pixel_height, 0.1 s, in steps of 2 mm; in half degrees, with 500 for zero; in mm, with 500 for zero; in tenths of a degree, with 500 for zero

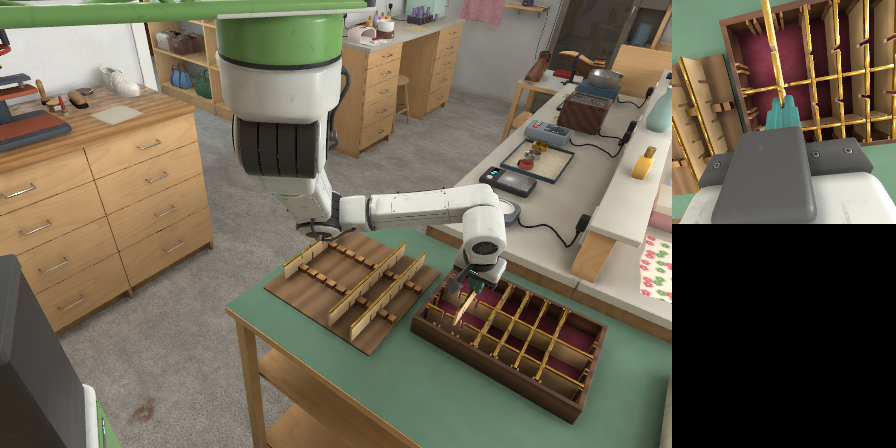R 353 670 702, 25 91 32, 79 0 -61, 4. Base. Camera 1616, 3 59 81, 100 -4 0

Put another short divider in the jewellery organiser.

R479287470500500499496 B500500500
